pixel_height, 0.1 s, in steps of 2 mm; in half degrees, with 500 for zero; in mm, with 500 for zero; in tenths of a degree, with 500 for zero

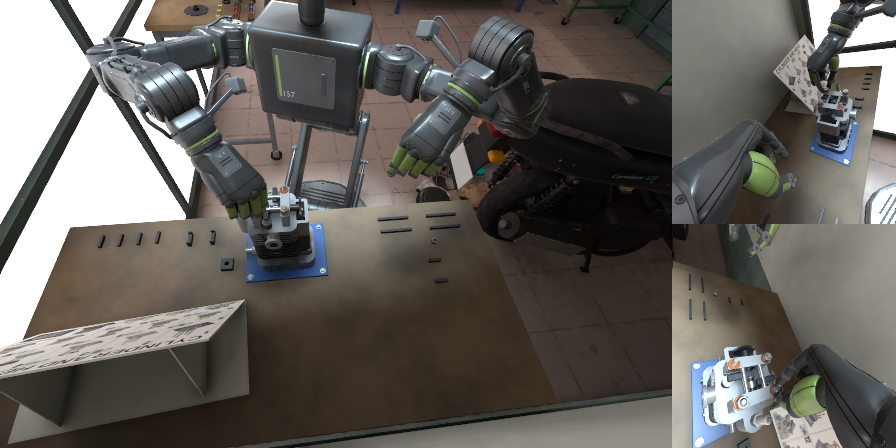R -138 468 341, -1 100 0, 78 1 -62, 1, tips 12 35 125, 18 58 126, 7 45 69, -10 41 62, -21 41 56. L 126 405 399, -22 97 14, 56 1 83, 11, tips 15 -28 125, 15 -65 126, 7 -43 74, -10 -40 66, -22 -39 59. Base. Camera 1498, 3 83 55, 100 -3 0

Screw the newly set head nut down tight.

R251208515500500500499t505507498i499493498m500500499r500500499l500500500 L397164546500500500499t500500500i500500500m500500499r500500500l500500500 B500500500
